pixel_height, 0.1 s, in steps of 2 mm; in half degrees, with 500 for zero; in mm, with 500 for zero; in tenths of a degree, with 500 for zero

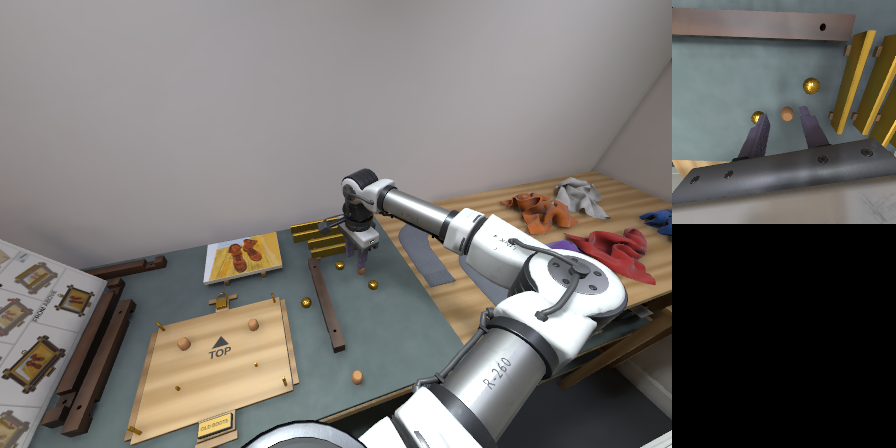R 53 505 465, 0 100 -1, -53 1 85, 42. Base. Camera 1431, 0 64 77, 100 0 0

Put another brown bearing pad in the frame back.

R360257459501500499500 B500500500
